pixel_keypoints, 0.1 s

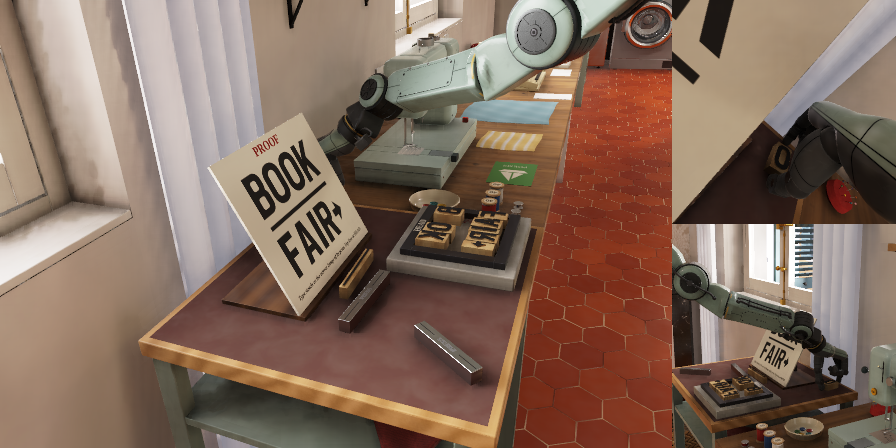R -47 -40 1133, -4 88 46, -97 -15 21, 37, tips 19 18 149, 19 95 150, 8 52 89, -13 48 79. Base. Camera 484, -6 -90 -44

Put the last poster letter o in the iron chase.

R478388500488472501465467500t500505500i500495500m500500500r500500500 B500500500
